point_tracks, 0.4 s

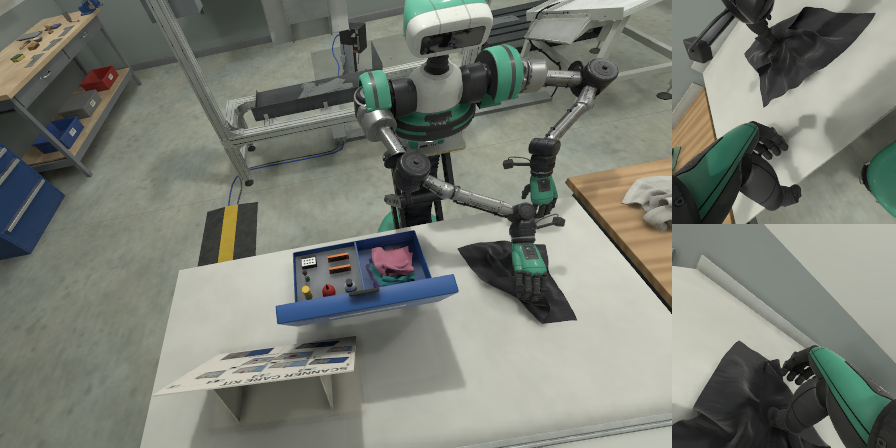R 558 187 890, 11 86 49, -7 50 -86, 48, tips 15 14 124, 21 78 125, 4 78 125, -13 79 122, -28 81 109. L 664 -65 1067, 22 34 91, -11 -92 37, 53, tips 15 -13 124, 21 -81 126, 4 -81 126, -13 -81 122, -27 -84 109. Base. Camera 1781, -14 -61 -78
0: (536.8, 254.1, 0.831)
1: (522.7, 280.0, 0.919)
2: (533.7, 296.1, 0.861)
3: (0.015, 0.014, 0.124)
4: (0.021, 0.078, 0.125)
5: (0.004, 0.078, 0.125)
6: (-0.013, 0.079, 0.122)
7: (-0.028, 0.081, 0.109)
10: (540.4, 188.9, 0.957)
11: (523.2, 194.9, 1.080)
12: (530.3, 213.8, 1.053)
13: (0.015, -0.013, 0.124)
14: (0.021, -0.081, 0.126)
15: (0.004, -0.081, 0.126)
16: (-0.013, -0.081, 0.122)
17: (-0.027, -0.084, 0.109)
base: (0.000, 0.000, 0.000)

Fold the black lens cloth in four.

0: (533.7, 243.6, 0.805)
1: (518.0, 268.8, 0.903)
2: (533.9, 289.1, 0.829)
3: (0.015, 0.006, 0.124)
4: (0.021, 0.086, 0.126)
5: (0.004, 0.086, 0.125)
6: (-0.013, 0.086, 0.122)
7: (-0.028, 0.089, 0.109)
10: (546.9, 188.3, 0.924)
11: (528.7, 196.6, 1.048)
12: (536.3, 218.5, 1.011)
13: (0.015, -0.007, 0.124)
14: (0.021, -0.087, 0.126)
15: (0.004, -0.086, 0.126)
16: (-0.013, -0.087, 0.122)
17: (-0.027, -0.089, 0.109)
